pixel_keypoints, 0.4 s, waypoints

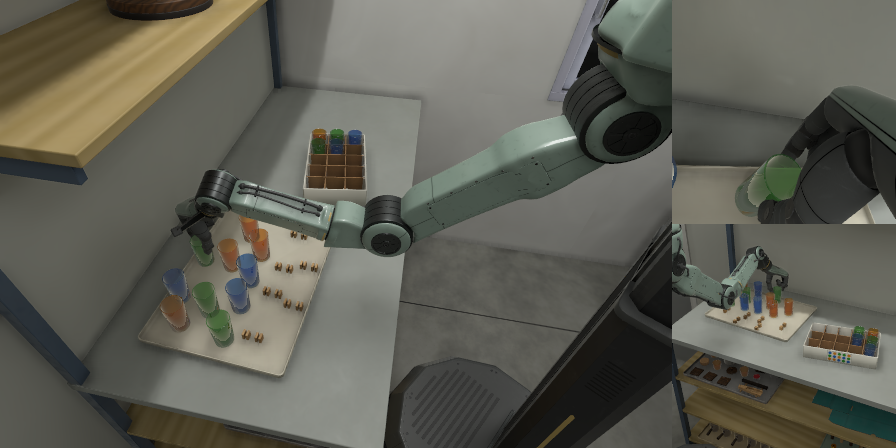R -339 43 1017, -3 71 70, -69 -53 50, 25, tips 20 24 148, 20 84 150, 8 53 85, -13 48 76. Base. Camera 817, 1 -72 -69

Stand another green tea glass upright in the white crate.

R353440468367503473361493466t501515498i502486497m500500493r500501495 B500500500
